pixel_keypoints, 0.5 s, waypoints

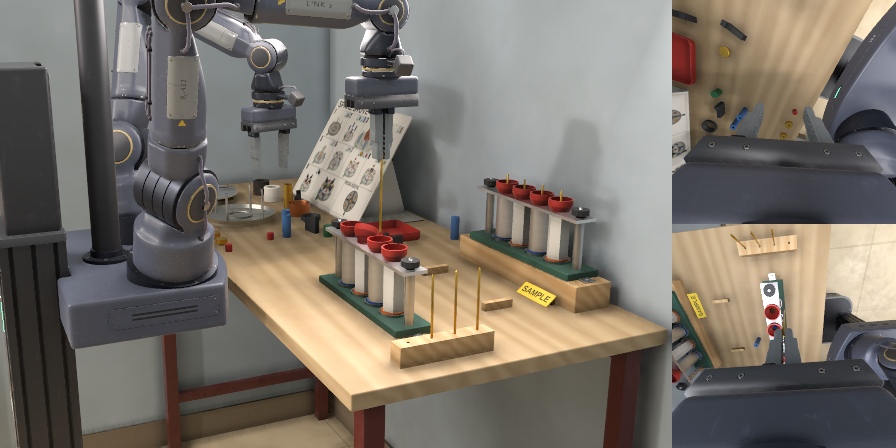R 73 -118 1384, 0 97 25, -91 10 -40, 2. L -139 -126 1787, 0 97 26, -77 17 -62, 57. Base. Camera 549, 0 -97 -26

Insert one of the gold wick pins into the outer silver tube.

R516275615521374611512374613 L432324500419413500448406500 B500500500
